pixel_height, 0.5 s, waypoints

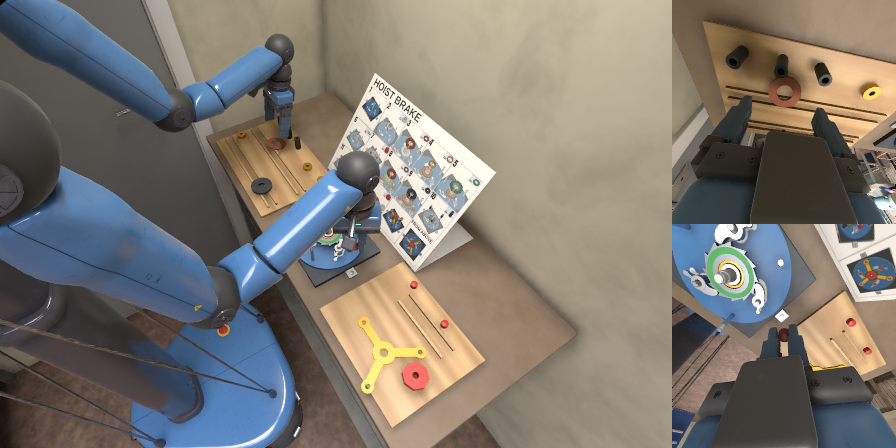R 34 680 448, 1 100 -1, 100 -1 -1, 15. L -189 705 898, -17 98 -10, 52 0 -86, 87. Base. Camera 790, -1 80 60, 100 1 0

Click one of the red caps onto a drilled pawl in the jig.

R338238080501502501492 L276124085 B500500500
